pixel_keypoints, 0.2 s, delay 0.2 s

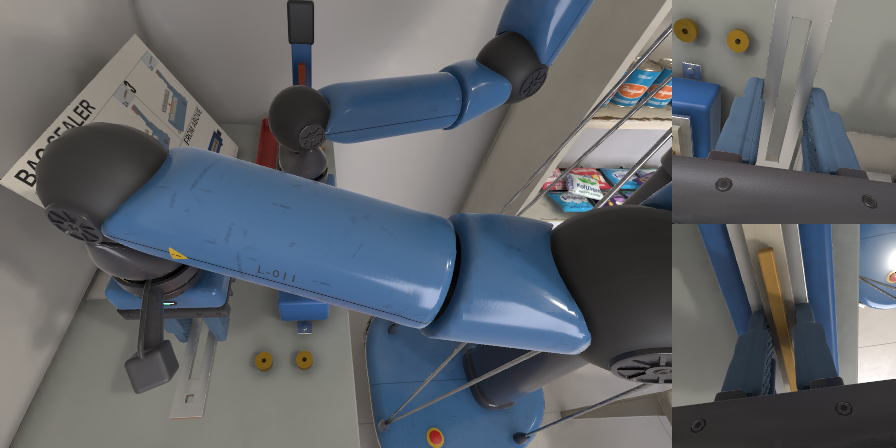R -54 22 553, -5 65 76, 100 -1 8, 19. L -155 119 377, -6 65 76, -100 1 -8, 31. Base. Camera 518, 5 -65 -76

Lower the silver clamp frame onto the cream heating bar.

R466440501448518498487518502 L333568500359651503376650496 B500500500
